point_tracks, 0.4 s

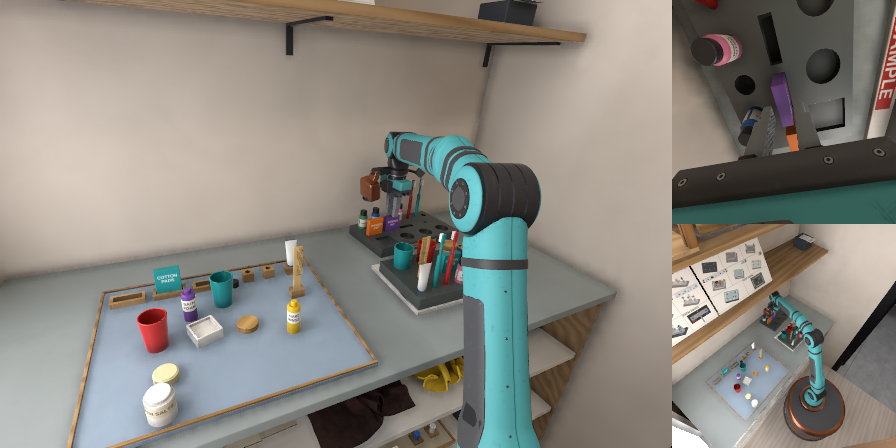R 190 -42 1201, -5 91 42, 49 39 -78, 23. Camera 557, 5 -91 -42
0: (395.3, 176.5, 1.150)
1: (387.3, 208.3, 1.217)
2: (395.1, 212.9, 1.184)

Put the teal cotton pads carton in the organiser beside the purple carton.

0: (374.1, 168.6, 1.087)
1: (367.0, 202.6, 1.155)
2: (374.3, 207.4, 1.120)
